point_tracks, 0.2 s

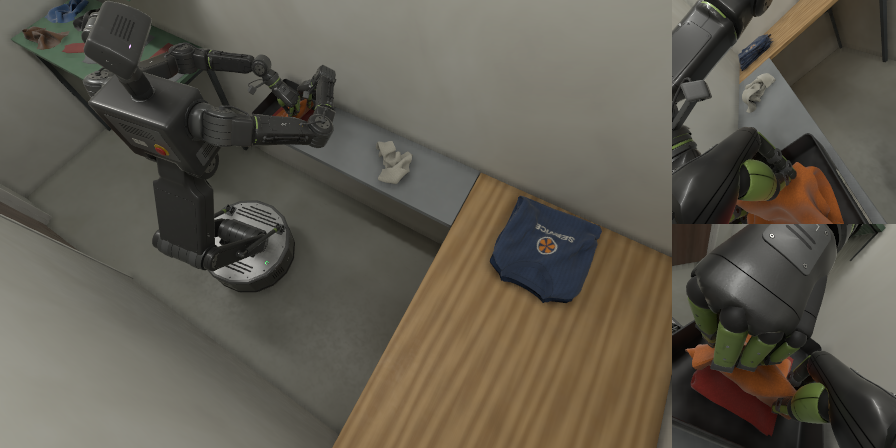R -127 -534 1481, 3 42 91, -80 -53 27, 0, tips 16 39 126, 22 54 127, 5 53 128, -12 47 122, -28 48 109. L -195 -468 1419, 4 42 91, -86 -45 24, 0, tips 13 -48 122, 22 -48 125, 1 -52 126, -13 -47 122, -28 -49 110. Base. Camera 1170, -4 -43 -90
0: (303.3, 81.9, 1.372)
1: (308.2, 104.5, 1.478)
2: (304.8, 102.5, 1.483)
3: (0.016, 0.039, 0.126)
4: (0.022, 0.054, 0.127)
5: (0.005, 0.053, 0.128)
6: (-0.012, 0.047, 0.122)
7: (-0.028, 0.048, 0.109)
10: (284.3, 92.1, 1.310)
11: (287.4, 113.0, 1.422)
12: (291.3, 114.7, 1.417)
13: (0.013, -0.048, 0.122)
14: (0.022, -0.048, 0.125)
15: (0.001, -0.052, 0.126)
16: (-0.013, -0.047, 0.122)
17: (-0.028, -0.049, 0.110)
base: (0.000, 0.000, 0.000)

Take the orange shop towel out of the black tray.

0: (302.6, 80.5, 1.368)
1: (308.0, 103.5, 1.473)
2: (304.5, 101.6, 1.479)
3: (0.020, 0.082, 0.105)
4: (0.019, 0.030, 0.116)
5: (0.005, 0.037, 0.119)
10: (284.4, 92.3, 1.312)
11: (287.5, 113.2, 1.424)
12: (291.4, 114.9, 1.419)
13: (0.020, -0.078, 0.105)
14: (0.019, -0.030, 0.116)
15: (0.005, -0.040, 0.120)
